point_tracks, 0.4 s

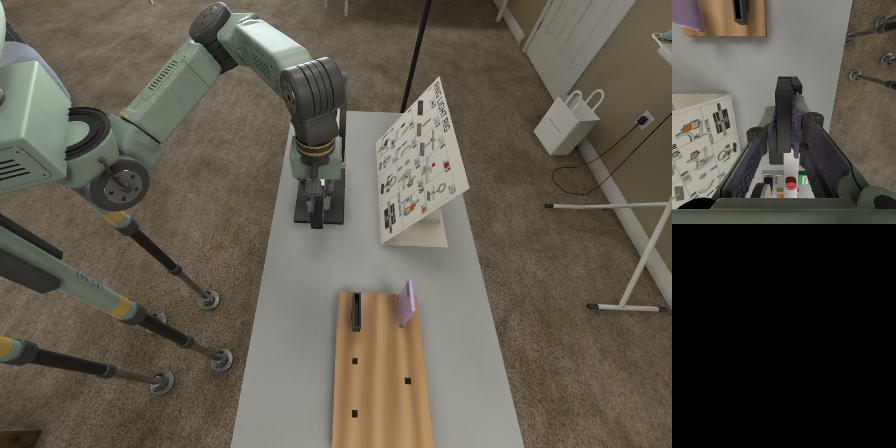R -34 -47 611, -1 55 84, -100 -3 1, 15. Base. Camera 1475, 2 -54 -84
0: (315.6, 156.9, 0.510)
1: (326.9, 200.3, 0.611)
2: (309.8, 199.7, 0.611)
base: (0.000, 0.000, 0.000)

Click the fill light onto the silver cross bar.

0: (312.0, 129.9, 0.551)
1: (319.4, 174.4, 0.652)
2: (310.2, 174.1, 0.652)
